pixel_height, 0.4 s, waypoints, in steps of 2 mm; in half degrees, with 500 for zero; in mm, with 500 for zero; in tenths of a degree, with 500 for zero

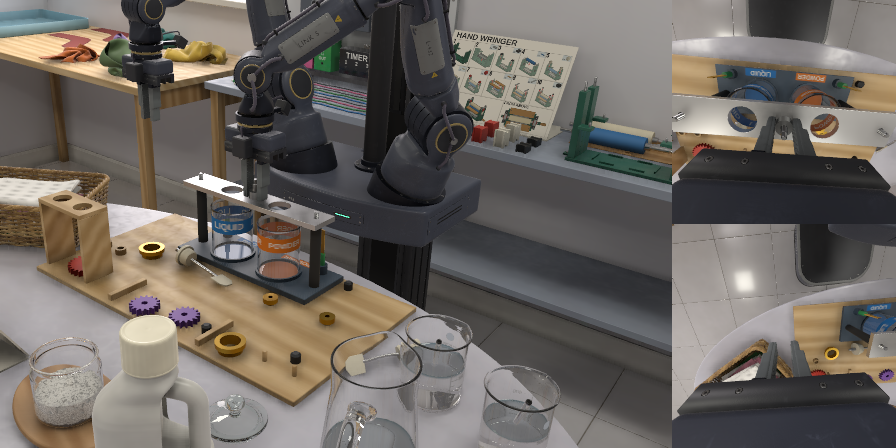R -381 413 1472, 0 100 0, 81 0 -59, 19. L -129 484 1222, 0 100 0, 81 -1 -59, 24. Base. Camera 1385, 2 41 91, 100 -5 0

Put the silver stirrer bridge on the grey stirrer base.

R150113486 L254192449500500500477 B500500500
